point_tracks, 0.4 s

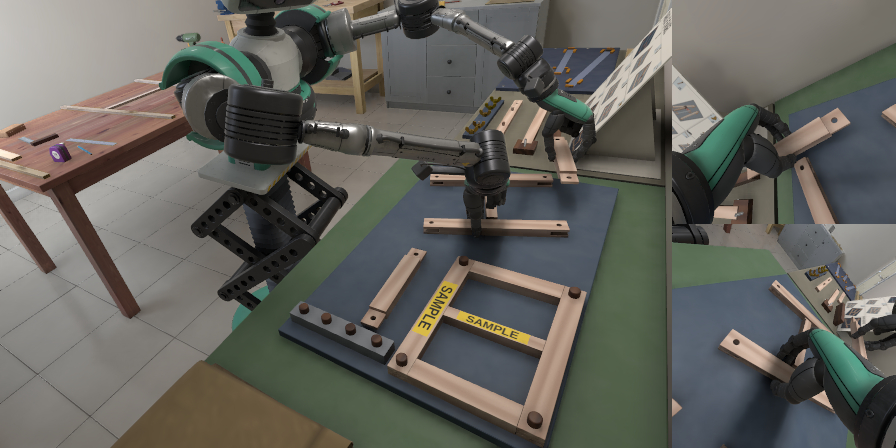R 271 -2 801, 18 81 56, 25 -59 77, 34, tips 15 21 124, 24 70 126, 7 70 126, -10 43 56, -22 41 51. L 471 -144 851, 14 82 56, -95 -4 30, 24, tips 15 -26 124, 24 -64 126, 6 -65 125, -10 -43 56, -22 -42 51. Base. Camera 519, -13 -82 -56
0: (475.7, 167.2, 0.733)
1: (475.0, 230.2, 0.780)
2: (474.6, 213.9, 0.822)
3: (0.015, 0.021, 0.124)
4: (0.024, 0.070, 0.126)
5: (0.007, 0.070, 0.126)
6: (-0.010, 0.043, 0.056)
7: (-0.022, 0.041, 0.051)
10: (574.6, 95.5, 0.783)
11: (551.7, 153.2, 0.857)
12: (575.7, 153.0, 0.844)
13: (0.015, -0.026, 0.124)
14: (0.024, -0.064, 0.126)
15: (0.006, -0.065, 0.125)
16: (-0.010, -0.043, 0.056)
17: (-0.022, -0.042, 0.051)
base: (0.000, 0.000, 0.000)

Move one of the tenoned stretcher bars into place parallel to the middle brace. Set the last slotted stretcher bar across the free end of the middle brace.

0: (475.8, 167.1, 0.733)
1: (475.1, 231.2, 0.777)
2: (474.6, 212.7, 0.825)
3: (0.015, 0.018, 0.124)
4: (0.023, 0.074, 0.126)
5: (0.007, 0.075, 0.126)
6: (-0.010, 0.041, 0.064)
7: (-0.022, 0.040, 0.057)
10: (574.5, 95.4, 0.783)
11: (555.7, 153.0, 0.855)
12: (571.5, 152.9, 0.846)
13: (0.018, -0.055, 0.114)
14: (0.021, -0.047, 0.120)
15: (0.005, -0.052, 0.119)
16: (-0.010, -0.043, 0.055)
